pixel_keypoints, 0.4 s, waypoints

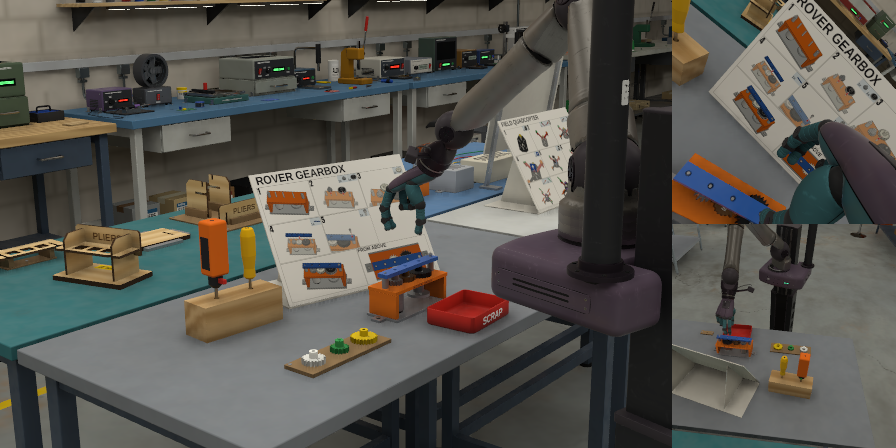R 141 4 1944, 2 97 23, -75 -14 65, 58, tips 15 10 124, 24 83 126, 7 83 125, -10 40 66, -21 39 59. Base. Camera 1523, -2 -97 -24

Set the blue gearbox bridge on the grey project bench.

R585432510598519512571511509t500500500i500500500m500500500r500500500l499500499
